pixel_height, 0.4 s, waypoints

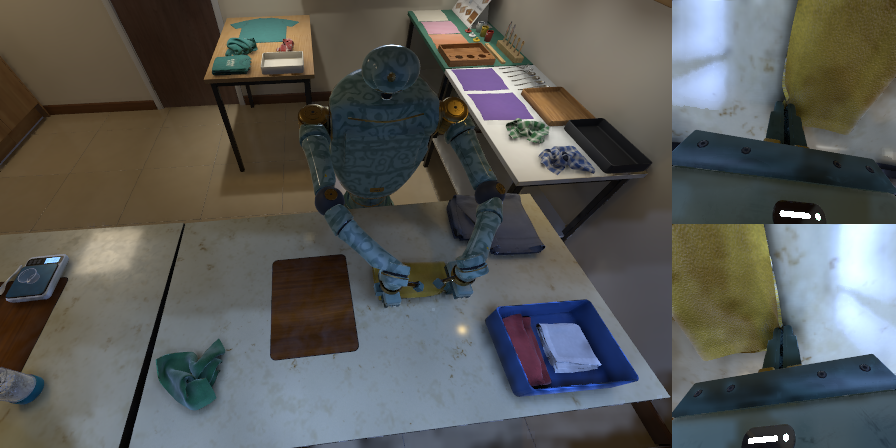R 161 965 427, -1 100 8, 11 8 -99, 2. L 383 963 456, -1 100 10, -11 -10 99, 4. Base. Camera 981, 0 79 61, 100 1 0

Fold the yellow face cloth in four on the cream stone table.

R384296025498500500514 L447289016500500500497
